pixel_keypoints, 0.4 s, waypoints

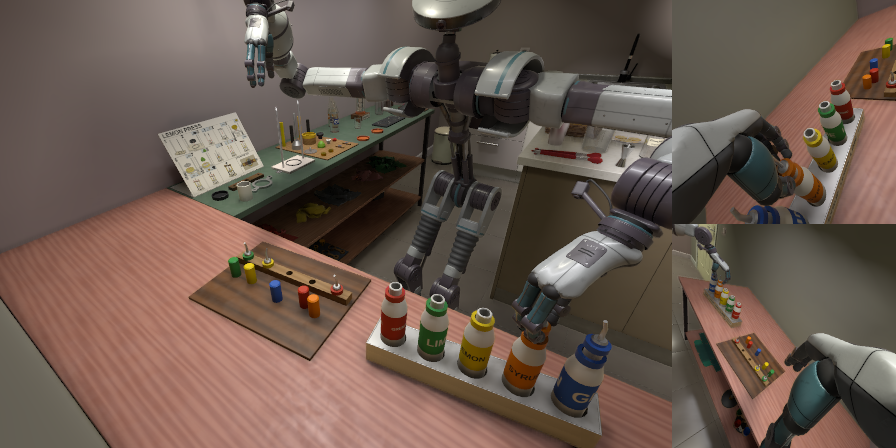R -222 -460 1080, 4 85 52, -11 52 -85, 119, tips 21 -14 152, 30 130 154, 6 130 155. L 344 162 578, 1 85 52, 90 -24 37, 28, tips 21 -35 153, 35 -83 155, 8 -82 154. Base. Camera 677, -4 -85 -52

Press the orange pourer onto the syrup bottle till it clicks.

R422214500t500500500i500500500 L728560501717635507690655494t500509500i499491500m501491500 B500500500
